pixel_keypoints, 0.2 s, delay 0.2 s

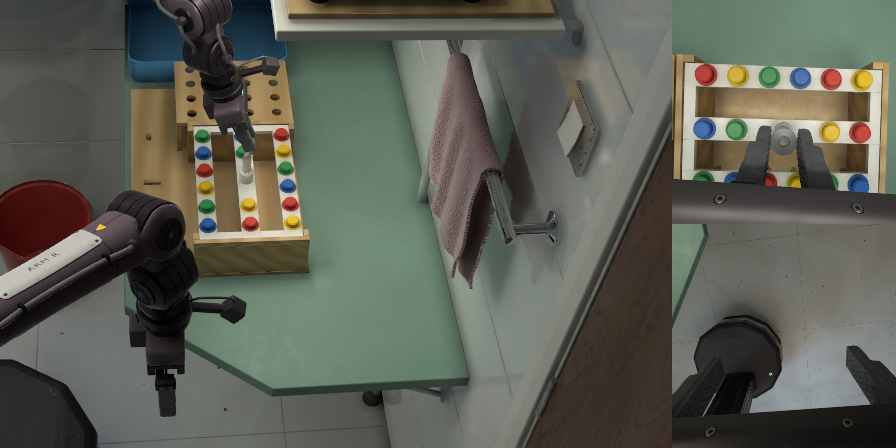R -225 195 1461, -9 65 76, 10 76 -64, 110. L -155 -151 1928, 25 61 75, 7 76 -64, 23. Base. Camera 2317, 9 -65 -76

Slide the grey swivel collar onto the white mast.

R330638500 L389304500411380504411369497 B500500500
